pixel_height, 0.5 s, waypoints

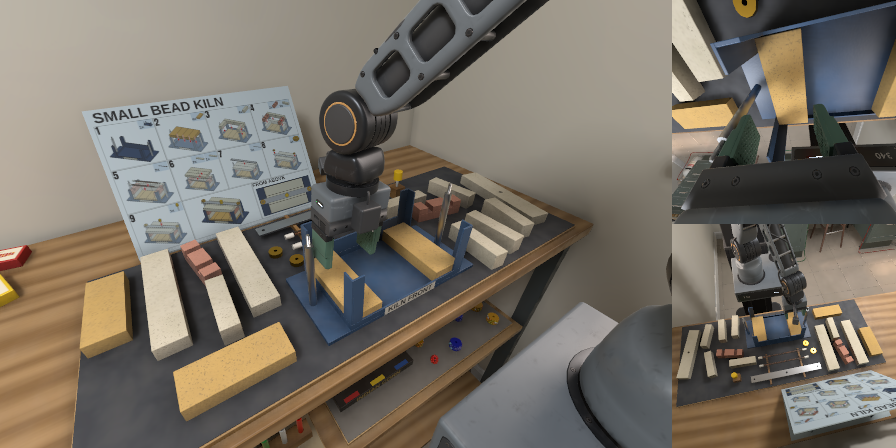R 10 292 356, -8 100 -5, 85 9 52, 67. Base. Camera 410, -1 57 82, 100 1 0

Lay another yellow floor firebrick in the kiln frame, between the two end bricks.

R326208191505476502500
